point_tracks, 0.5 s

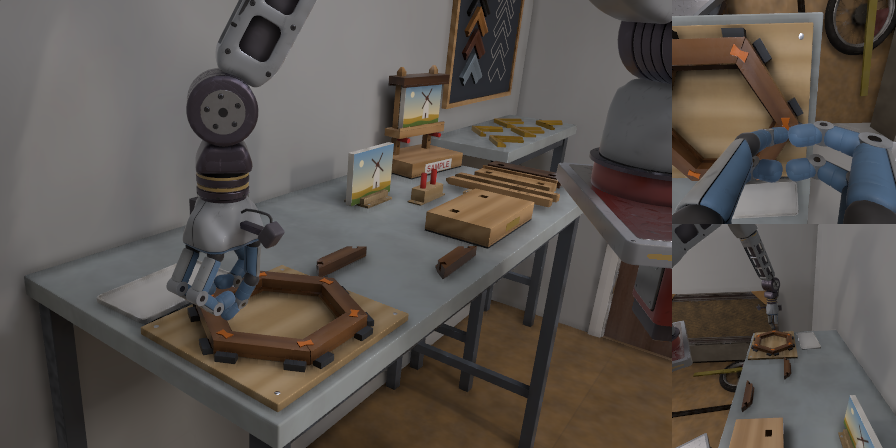R -137 106 743, -5 94 35, -61 25 -76, 0, tips 0 -2 146, 18 12 112, -18 10 112, -18 -10 111. Base. Camera 1252, 5 -94 -35
0: (222.6, 217.9, 0.702)
1: (230.2, 306.2, 0.751)
2: (218.2, 312.0, 0.736)
3: (0.000, -0.002, 0.146)
4: (0.018, 0.012, 0.112)
5: (-0.018, 0.010, 0.112)
6: (-0.018, -0.010, 0.111)
base: (0.000, 0.000, 0.000)

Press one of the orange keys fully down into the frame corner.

0: (223.3, 233.2, 0.710)
1: (230.8, 319.5, 0.759)
2: (218.9, 325.5, 0.744)
3: (0.001, 0.000, 0.146)
4: (0.018, 0.012, 0.109)
5: (-0.018, 0.012, 0.109)
6: (-0.018, -0.011, 0.108)
